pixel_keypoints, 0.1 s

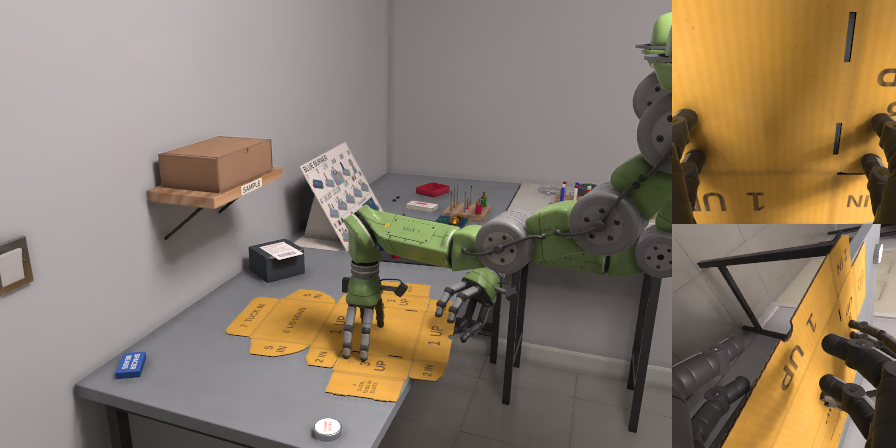R 262 226 1368, -64 72 -27, -49 -65 -58, 60, tips 18 -38 147, 18 37 146, -18 37 146, -18 -37 146. L 62 247 1326, 1 95 32, -30 30 -91, 126, tips 19 75 146, 18 -75 146, -18 -75 146, -18 75 146. Base. Camera 1525, -2 -95 -31

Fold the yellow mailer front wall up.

R642576497619651499605620495t500500500i500499500m500499500r500500500 L530601501521700503537654498t501489504i500512504m500505502r500498501 B500500500
